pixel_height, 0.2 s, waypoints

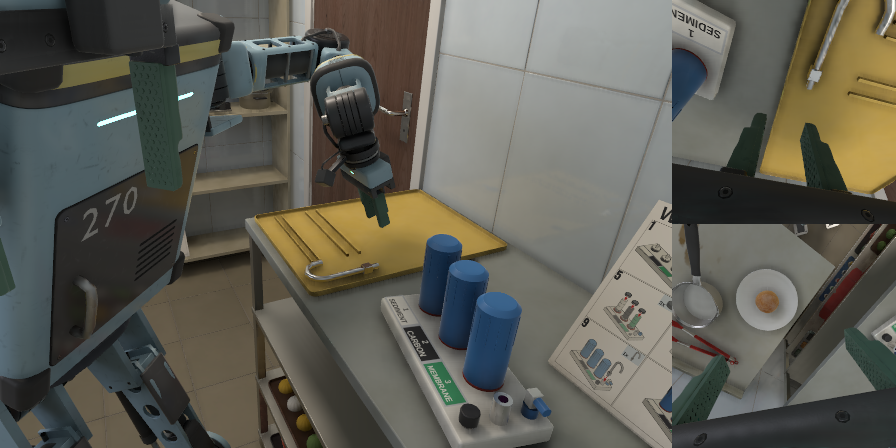R -120 104 222, 0 100 0, 30 0 95, 110. L 91 382 814, 30 94 15, -45 0 89, 34. Base. Camera 536, 2 44 90, 100 -4 0

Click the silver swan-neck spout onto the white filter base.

R090206431500500500500 L367227113499499503500 B500500500
